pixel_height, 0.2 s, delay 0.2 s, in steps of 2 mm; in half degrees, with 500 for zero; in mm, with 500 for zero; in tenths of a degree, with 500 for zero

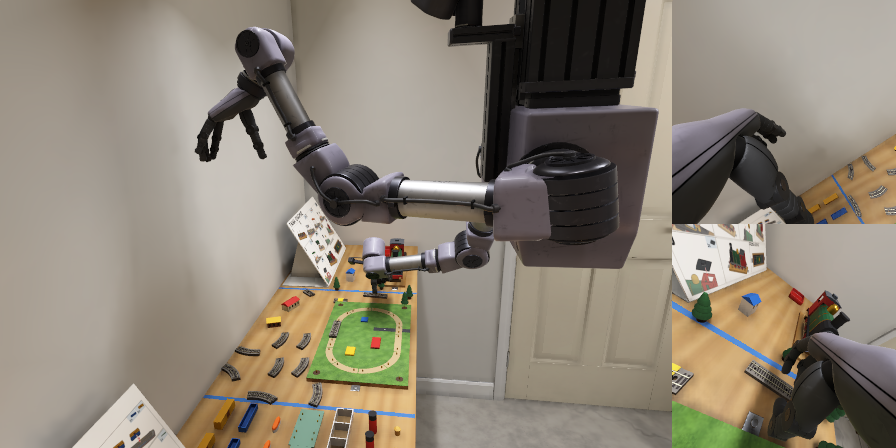R 114 705 1403, 0 100 0, 29 0 96, 20, tips 16 23 108, 23 71 110, 5 44 74, -11 40 66, -27 37 59. L -220 122 904, 0 100 0, 98 0 -18, 96, tips 15 12 123, 26 -105 124, 5 -106 125, -16 -106 122, -40 -102 103. Base. Camera 1606, -2 30 95, 100 5 0

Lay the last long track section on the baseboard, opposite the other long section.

R376294440499500499501t500500500i500501500m500500500r500500500l500500500 L235153742
